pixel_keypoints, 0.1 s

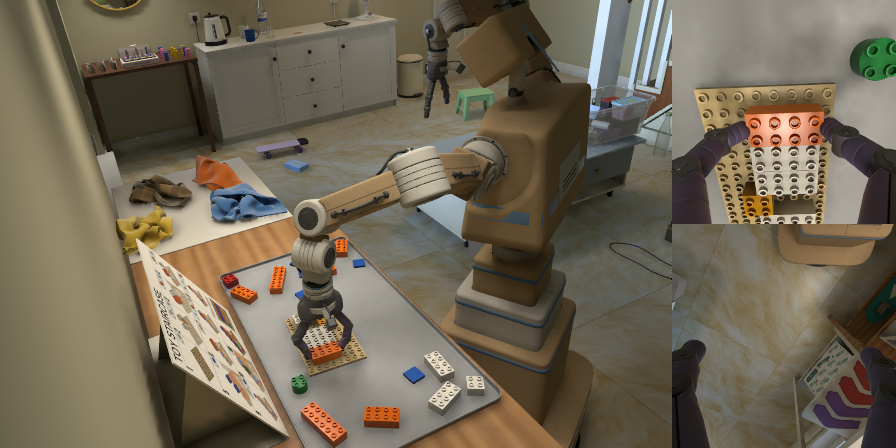R 322 -374 1691, 8 86 50, -57 45 -69, 126, tips 0 -74 146, 0 74 147. L -23 260 1114, 8 87 49, -93 24 -27, 57, tips 0 38 146, 0 -36 146. Base. Camera 814, -8 -86 -50

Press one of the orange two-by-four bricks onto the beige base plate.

R600267500609314500589334500i500500500 L484619503475693505502679501t500471492i500544483 B500500500
